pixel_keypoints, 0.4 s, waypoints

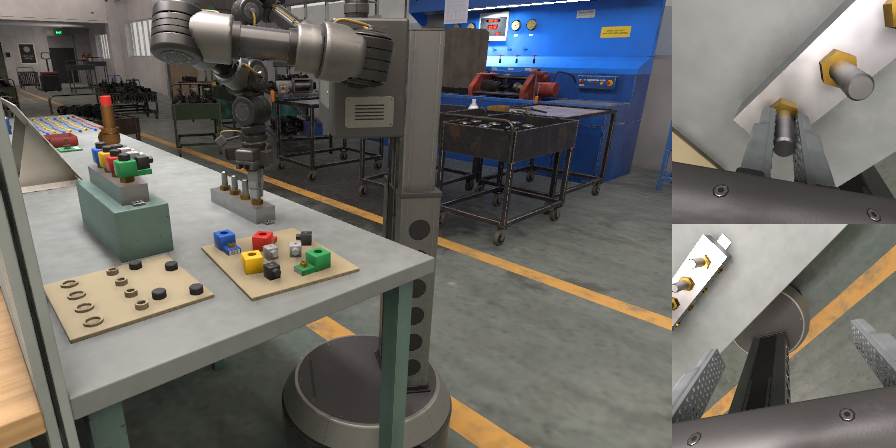R -254 -408 1425, 0 94 33, -13 -33 94, 110. L -205 -80 1227, 0 94 33, 31 -32 90, 16. Base. Camera 1253, 0 -94 -33

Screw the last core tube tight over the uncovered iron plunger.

R412231499 L418383500424449504416456496 B500500500
